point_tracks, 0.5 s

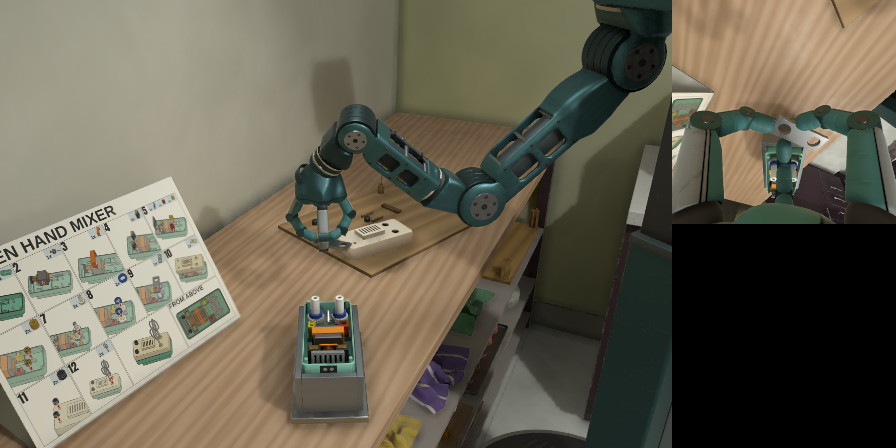R -26 37 1163, 2 90 43, 90 17 -40, 28, tips 0 -20 134, 20 11 136, -20 12 137. Base. Camera 702, -1 -89 -45
0: (319.5, 183.4, 1.111)
1: (310.1, 240.5, 1.172)
2: (332.8, 245.2, 1.153)
3: (0.000, -0.020, 0.134)
4: (0.020, 0.011, 0.136)
5: (-0.020, 0.012, 0.137)
base: (0.000, 0.000, 0.000)

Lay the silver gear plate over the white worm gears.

0: (311.2, 210.7, 1.001)
1: (303.8, 275.1, 1.052)
2: (323.0, 275.7, 1.050)
4: (0.014, 0.009, 0.134)
5: (-0.014, 0.009, 0.133)
